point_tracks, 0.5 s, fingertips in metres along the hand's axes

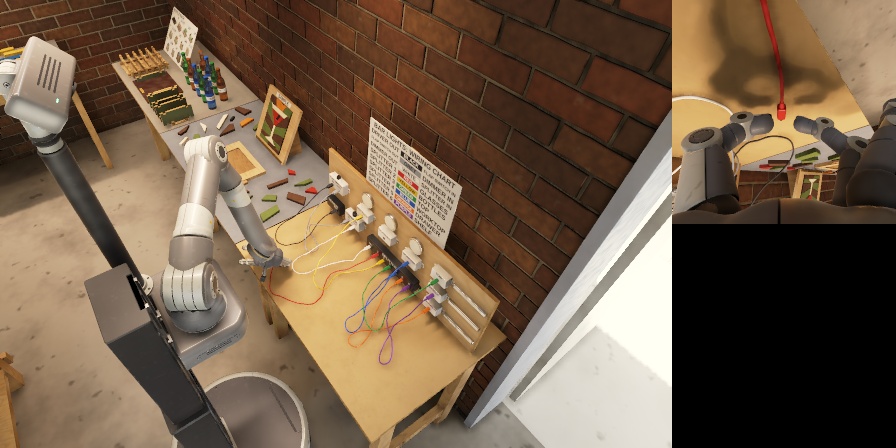R -259 154 1768, 0 26 96, -98 -20 5, 24, tips 0 -25 157, 30 124 157, 0 22 160, -30 124 157. Base. Camera 2280, 0 -67 -74
0: (267.6, 254.9, 1.652)
1: (277.1, 261.6, 1.767)
2: (266.7, 259.5, 1.769)
3 thumb: (0.000, -0.025, 0.157)
4 index: (0.030, 0.124, 0.157)
5 middle: (0.000, 0.022, 0.160)
6 ring: (-0.030, 0.124, 0.157)
base: (0.000, 0.000, 0.000)

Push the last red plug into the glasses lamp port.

0: (268.1, 257.4, 1.665)
1: (277.4, 263.9, 1.780)
2: (267.1, 261.7, 1.782)
3 thumb: (0.000, -0.025, 0.158)
4 index: (0.030, 0.125, 0.157)
